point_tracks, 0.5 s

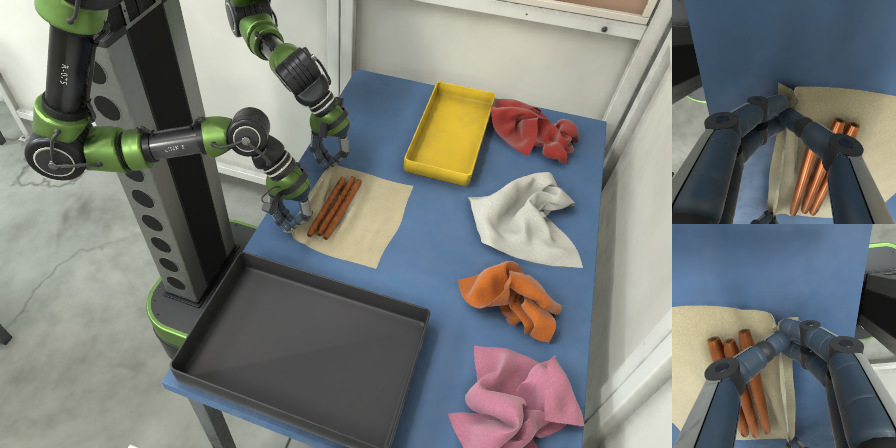R -94 -4 1143, 0 66 75, -93 -27 24, 0, tips 0 -4 145, 12 5 147, -12 5 147. L -13 -150 1268, 0 66 76, 93 27 -24, 0, tips 0 4 146, 12 -5 147, -12 -5 147. Base. Camera 892, 0 -66 -75
0: (287.0, 180.5, 1.053)
1: (295.2, 222.2, 1.141)
2: (286.6, 219.6, 1.146)
3: (0.000, -0.004, 0.145)
4: (0.012, 0.005, 0.147)
5: (-0.012, 0.005, 0.147)
10: (328.8, 118.4, 1.177)
11: (333.2, 160.3, 1.265)
12: (325.4, 158.2, 1.270)
13: (0.000, 0.004, 0.146)
14: (0.012, -0.005, 0.147)
15: (-0.012, -0.005, 0.147)
base: (0.000, 0.000, 0.000)

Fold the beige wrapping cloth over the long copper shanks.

0: (288.1, 178.8, 1.048)
1: (296.2, 220.9, 1.136)
2: (287.4, 218.2, 1.141)
3: (0.000, 0.019, 0.132)
4: (0.012, -0.014, 0.137)
5: (-0.012, -0.014, 0.137)
10: (330.0, 116.7, 1.172)
11: (334.4, 158.8, 1.260)
12: (326.5, 156.7, 1.265)
13: (0.000, -0.019, 0.131)
14: (0.012, 0.014, 0.138)
15: (-0.012, 0.015, 0.137)
